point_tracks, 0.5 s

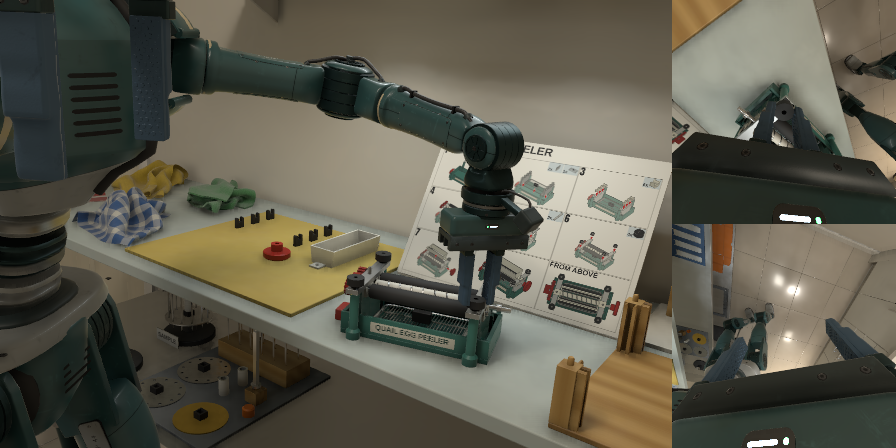R -126 -49 359, -4 96 28, -16 27 -95, 110. L 195 99 916, -4 96 29, -98 2 -20, 24. Base. Camera 1304, 4 -96 -28
0: (90.0, -109.0, 0.325)
1: (154.0, 118.8, 0.421)
2: (33.7, 154.4, 0.298)
10: (484.8, 210.8, 0.882)
11: (460.5, 294.6, 0.912)
12: (490.3, 293.4, 0.921)
base: (0.000, 0.000, 0.000)

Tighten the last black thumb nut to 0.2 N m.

0: (90.8, -108.7, 0.325)
1: (154.5, 119.1, 0.421)
2: (34.4, 154.9, 0.298)
10: (485.4, 210.8, 0.880)
11: (470.8, 291.7, 0.922)
12: (482.0, 296.5, 0.907)
